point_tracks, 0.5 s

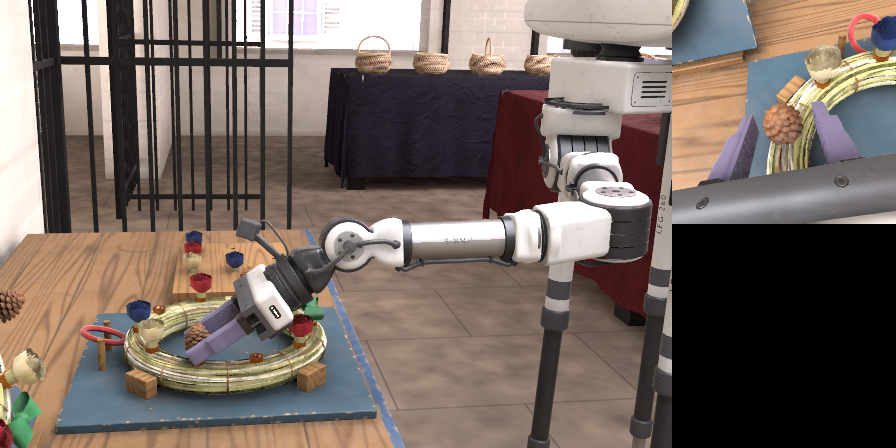R -172 149 999, -83 55 -4, -21 -25 94, 52. Base. Camera 482, 2 -97 -26
0: (276.9, 288.9, 1.003)
1: (197.8, 354.4, 0.965)
2: (195.0, 331.6, 1.033)
base: (0.000, 0.000, 0.000)

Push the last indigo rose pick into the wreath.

0: (285.2, 238.7, 1.010)
1: (207.0, 301.8, 0.972)
2: (203.6, 282.6, 1.039)
